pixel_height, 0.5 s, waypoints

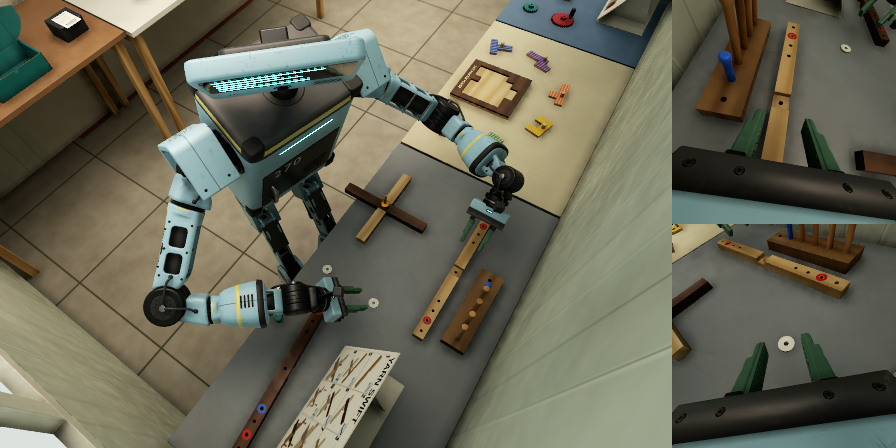R 24 1163 435, 79 57 21, 26 -1 -97, 42. L 359 1152 602, -45 64 -63, -82 0 58, 46. Base. Camera 1240, -3 86 50, 100 4 0

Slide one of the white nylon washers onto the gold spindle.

R372300025500500501500 L471242088500500500500
